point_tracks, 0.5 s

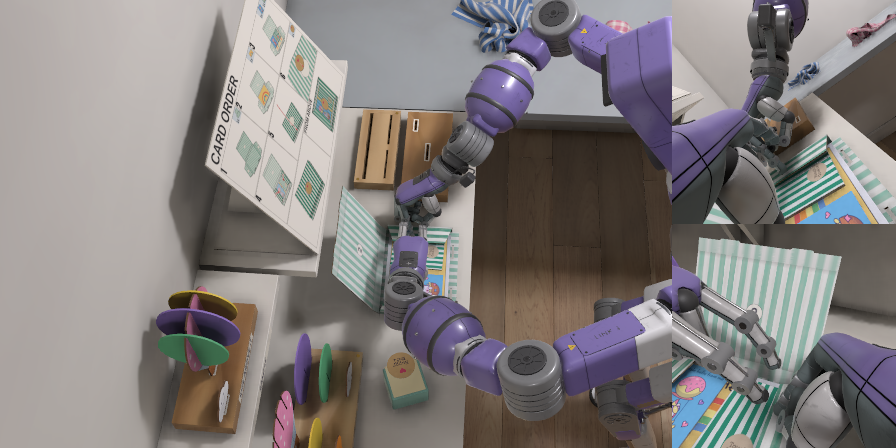R 159 17 1828, 3 87 50, -99 -5 13, 0, tips 21 44 81, 16 52 126, 6 44 74, -10 40 66. L 161 75 1767, 11 18 98, -7 98 -17, 84, tips 15 21 118, 21 -114 119, 5 -41 64, -13 -116 116. Base. Camera 1596, -9 -53 -84
0: (413.8, 178.9, 1.768)
1: (417.6, 231.4, 1.827)
2: (407.8, 230.9, 1.829)
3: (0.021, 0.044, 0.081)
4: (0.016, 0.052, 0.126)
5: (0.006, 0.044, 0.074)
6: (-0.010, 0.040, 0.066)
10: (415.0, 252.0, 1.650)
11: (415.0, 287.1, 1.758)
12: (417.7, 235.1, 1.776)
13: (0.015, 0.021, 0.118)
14: (0.021, -0.114, 0.119)
15: (0.005, -0.041, 0.064)
16: (-0.013, -0.116, 0.116)
base: (0.000, 0.000, 0.000)

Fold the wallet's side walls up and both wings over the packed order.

0: (409.1, 178.7, 1.769)
1: (413.0, 231.2, 1.828)
2: (403.2, 230.7, 1.831)
4: (0.017, 0.048, 0.124)
10: (439.8, 249.2, 1.656)
11: (423.4, 287.7, 1.758)
12: (430.2, 237.5, 1.785)
15: (0.005, -0.040, 0.064)
